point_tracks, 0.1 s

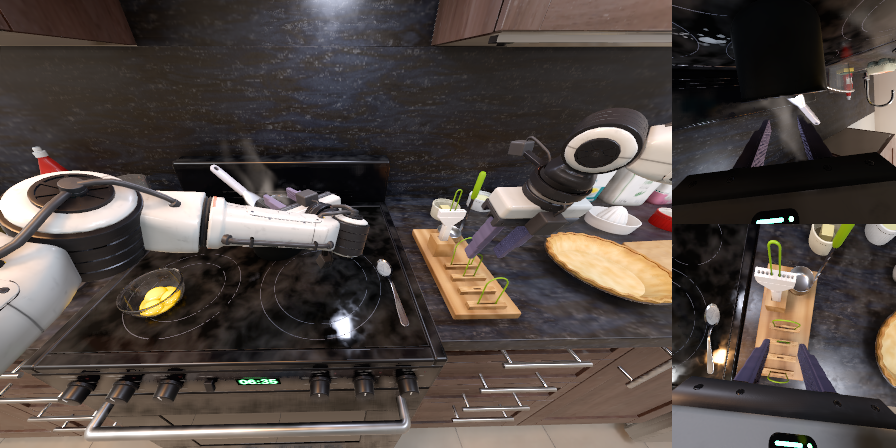R 318 57 475, -1 60 80, 100 -2 2, 52. L -139 -67 554, -61 -33 72, -78 36 -51, 50. Base. Head -6 35. Camera 432, 0 -82 -57
0: (523.2, 213.9, 0.380)
1: (468.1, 250.2, 0.474)
2: (501.7, 249.5, 0.476)
10: (303.6, 209.8, 0.468)
11: (265.4, 200.1, 0.537)
12: (291.1, 191.8, 0.572)
base: (0.000, 0.000, 0.000)
head: (-0.101, 0.610)

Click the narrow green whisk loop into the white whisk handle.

0: (513.4, 223.5, 0.399)
1: (462.3, 256.3, 0.494)
2: (494.5, 255.7, 0.496)
10: (303.6, 209.7, 0.468)
11: (265.3, 200.1, 0.536)
12: (291.1, 191.7, 0.572)
